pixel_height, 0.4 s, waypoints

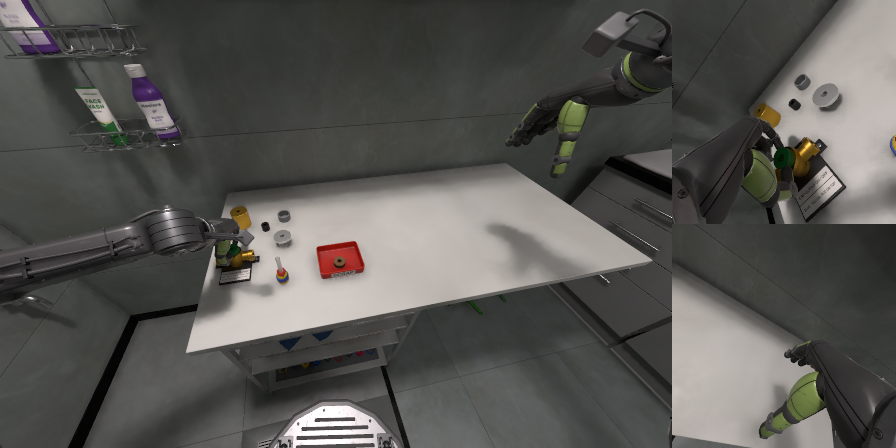R 354 186 378, 0 100 0, -2 0 100, 96, tips 15 -12 123, 21 106 124, 4 106 125, -13 107 122, -28 104 102. L -266 449 369, -10 99 5, 0 5 -100, 15, tips 17 -25 106, 17 -67 108, 6 -45 63, -10 -43 56, -22 -42 51. Camera 493, 0 69 72, 100 0 0

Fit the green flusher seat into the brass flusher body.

R532153307500500500500 L232250046500495500508t499506501i499494500m500500500r500500500l500500500
